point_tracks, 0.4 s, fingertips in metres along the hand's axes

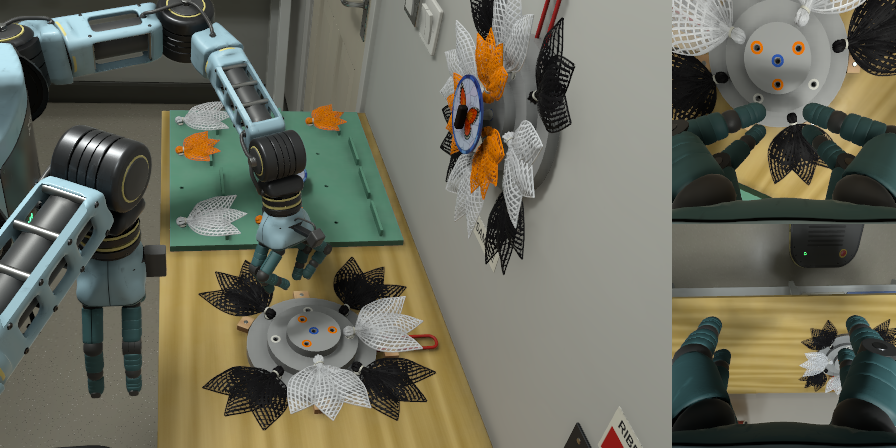R -235 121 814, -11 77 62, -16 -63 76, 112, tips 19 -66 131, 19 66 131, -19 66 131, -19 -66 131. L -74 95 1206, 6 88 46, -77 33 -55, 28, tips 19 22 109, 19 -22 109, -19 -27 131, -19 27 131. Base. Camera 926, 11 -78 -62
0: (109.6, 251.3, 0.739)
1: (113.9, 382.8, 0.764)
2: (120.9, 291.8, 0.863)
3 thumb: (0.019, -0.066, 0.131)
4 index: (0.019, 0.066, 0.131)
5 middle: (-0.019, 0.066, 0.131)
6 ring: (-0.019, -0.066, 0.131)
10: (282.5, 215.6, 1.150)
11: (277.1, 287.8, 1.192)
12: (300.8, 276.6, 1.219)
13 thumb: (0.019, 0.022, 0.109)
14 index: (0.019, -0.022, 0.109)
15 middle: (-0.019, -0.027, 0.131)
16 ring: (-0.019, 0.027, 0.131)
base: (0.000, 0.000, 0.000)

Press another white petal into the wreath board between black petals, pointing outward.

0: (109.4, 251.3, 0.739)
1: (113.8, 382.8, 0.763)
2: (120.8, 292.0, 0.863)
10: (236.6, 168.7, 1.233)
11: (239.9, 235.8, 1.284)
12: (251.1, 220.3, 1.320)
14 index: (0.019, -0.021, 0.109)
